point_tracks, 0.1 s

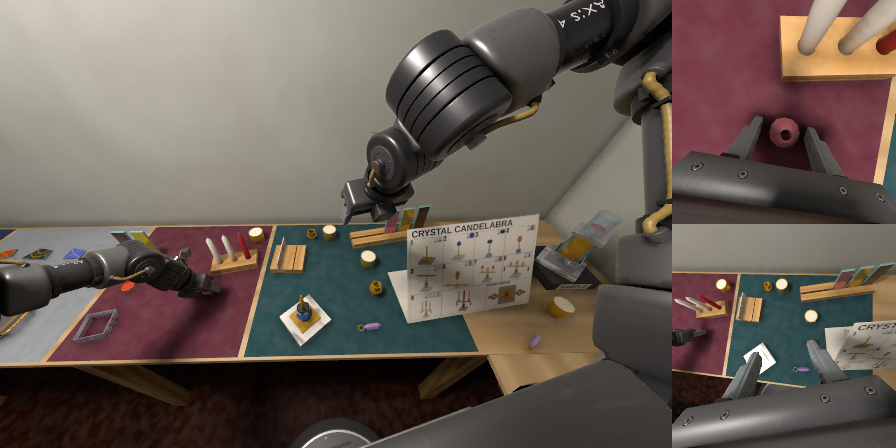R 56 -20 474, -15 33 93, 95 -21 23, 64. L -438 220 761, 1 46 89, 100 2 -2, 59. Base. Camera 1522, 0 -73 -68
0: (380.3, 186.1, 0.362)
1: (342.5, 217.8, 0.464)
2: (379.3, 209.7, 0.483)
10: (184.6, 279.5, 0.654)
11: (217.6, 288.1, 0.760)
12: (194.7, 287.6, 0.762)
base: (0.000, 0.000, 0.000)

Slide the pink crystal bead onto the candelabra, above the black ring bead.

0: (380.3, 186.1, 0.362)
1: (342.5, 217.9, 0.464)
2: (379.3, 209.7, 0.483)
10: (185.4, 280.2, 0.656)
11: (218.2, 288.6, 0.762)
12: (195.4, 288.0, 0.764)
